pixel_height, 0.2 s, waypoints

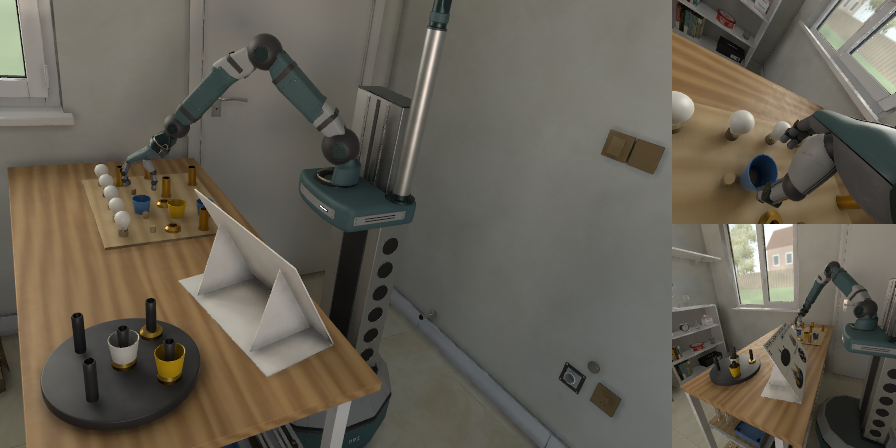R -531 687 1488, 0 100 0, -100 0 9, 71, tips 16 4 125, 21 89 126, 4 90 126. Base. Camera 796, 6 44 89, 99 -14 0

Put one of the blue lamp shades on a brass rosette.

R139183108500500500500t500500500i500501500m500500500 B500500500
